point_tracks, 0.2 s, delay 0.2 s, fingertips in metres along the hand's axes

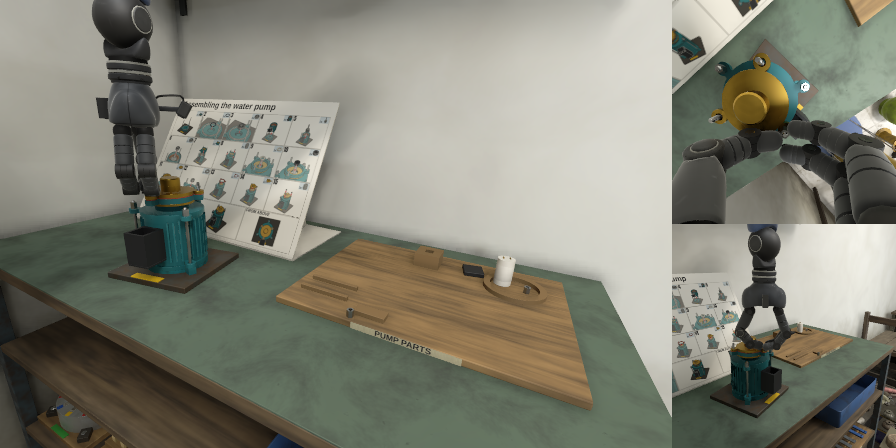R -330 -54 582, -5 95 30, 37 30 -88, 0, tips 0 -13 158, 15 13 161, -15 6 158. Base. Camera 303, 4 -95 -30
0: (135.3, 119.8, 0.546)
1: (145.3, 190.8, 0.591)
2: (143.7, 193.3, 0.573)
3 thumb: (0.000, -0.013, 0.158)
4 index: (0.015, 0.013, 0.161)
5 middle: (-0.015, 0.006, 0.158)
base: (0.000, 0.000, 0.000)

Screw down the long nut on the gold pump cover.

0: (135.5, 118.6, 0.545)
1: (145.5, 189.4, 0.593)
2: (143.6, 192.9, 0.569)
3 thumb: (0.000, -0.017, 0.158)
4 index: (0.015, 0.016, 0.161)
5 middle: (-0.015, 0.012, 0.158)
